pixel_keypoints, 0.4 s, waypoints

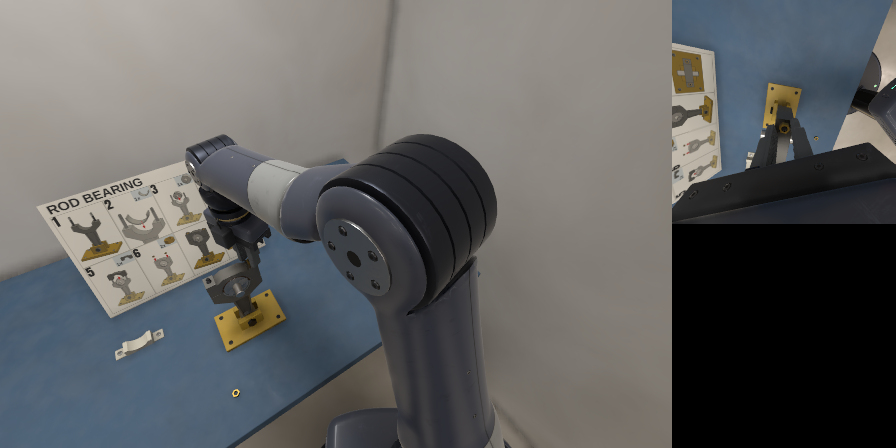R -177 68 600, 1 71 70, 87 35 -36, 21. Base. Head 2 45. Camera 692, 0 -70 -71

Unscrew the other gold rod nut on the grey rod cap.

R398485501412537512413560489 B500500500
